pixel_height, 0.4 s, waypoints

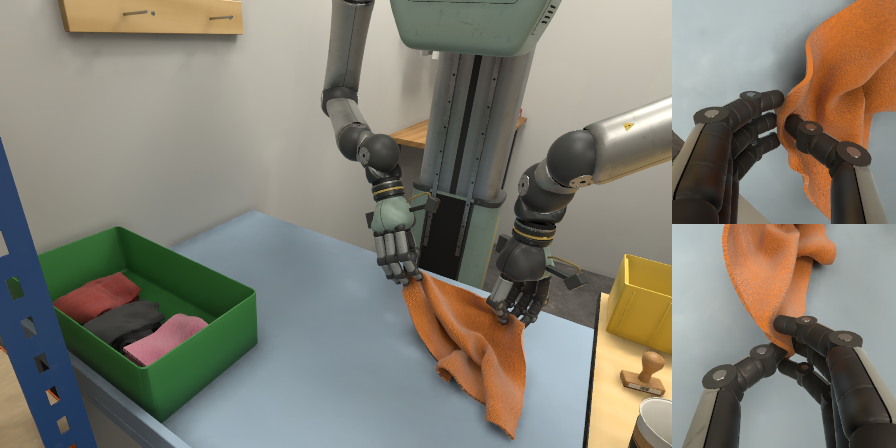R 155 413 641, 26 83 -49, -62 -24 -75, 0, tips 0 -5 142, 23 0 144, 0 11 148, -23 -1 144. L 319 436 563, -3 100 -5, -88 -5 -46, 4, tips 0 9 143, 23 -9 145, 0 -13 146, -23 -9 145. Base. Camera 506, 2 44 90, 100 -5 0

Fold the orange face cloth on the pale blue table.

R394260124494502510500t500509496i500499500m500488495r500499500 L495300109495506502496t500490496i500504498m500507497r500505498 B500500500
